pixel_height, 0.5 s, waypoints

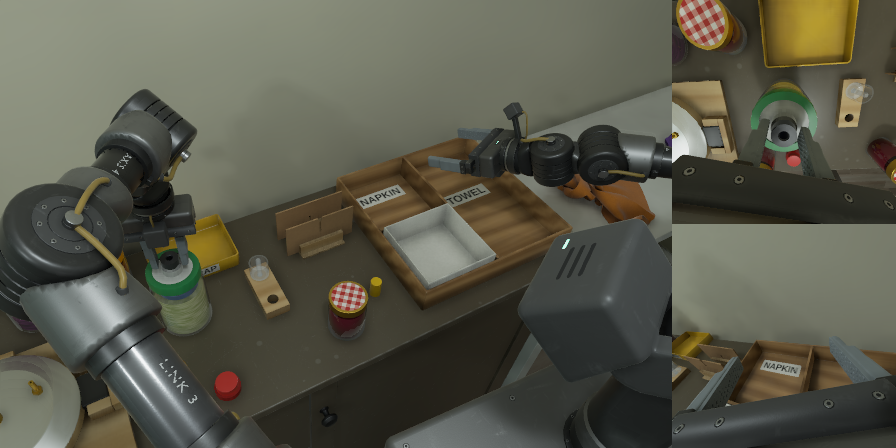R 249 665 847, -74 34 58, 62 0 79, 110. L -260 683 558, 0 100 0, 98 0 21, 37. Base. Camera 855, 2 73 69, 100 -3 0

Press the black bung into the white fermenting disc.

R449146191 L166250192 B500500500
